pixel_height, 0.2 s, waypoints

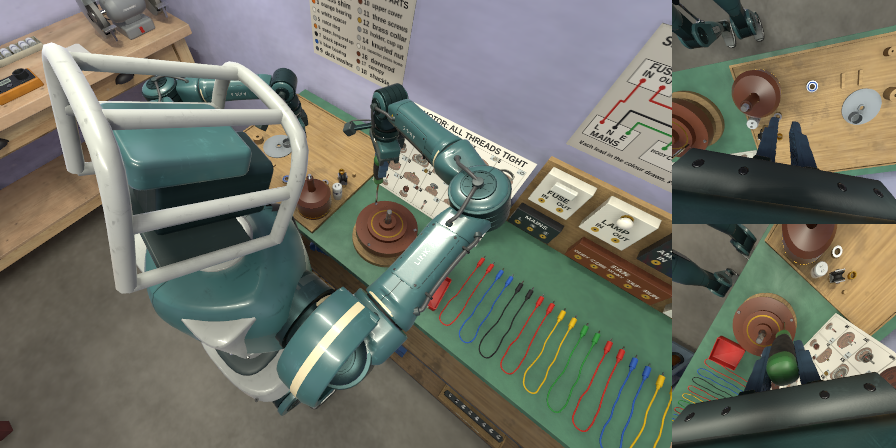R 99 651 567, -1 100 0, -17 0 99, 29. L -142 695 694, 0 100 0, -41 0 91, 17. Base. Camera 928, -3 85 52, 100 3 0

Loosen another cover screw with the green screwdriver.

R379171293500572499472 L295146233500499501500 B499500500
